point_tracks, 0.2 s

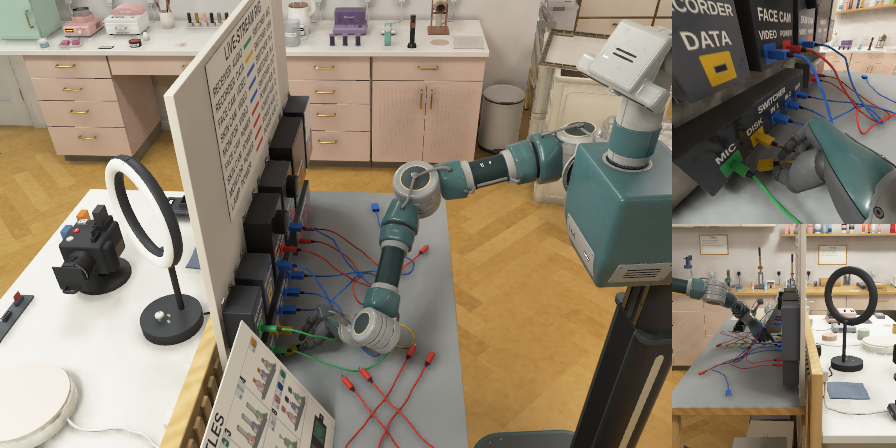R -69 251 1268, -63 64 45, -10 -64 76, 3, tips 15 33 124, 16 58 125, 6 43 74, -10 40 66, -22 39 59. Base. Camera 972, -3 -81 -58
0: (338.1, 307.7, 1.214)
1: (303.4, 343.9, 1.259)
2: (302.8, 335.4, 1.277)
3: (0.015, 0.033, 0.124)
4: (0.016, 0.058, 0.125)
5: (0.006, 0.043, 0.074)
6: (-0.010, 0.040, 0.066)
7: (-0.022, 0.039, 0.059)
base: (0.000, 0.000, 0.000)

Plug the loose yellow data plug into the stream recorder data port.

0: (337.0, 309.4, 1.224)
1: (303.1, 346.7, 1.266)
2: (302.5, 338.2, 1.285)
3: (0.014, 0.032, 0.124)
4: (0.015, 0.062, 0.126)
7: (-0.021, 0.039, 0.059)
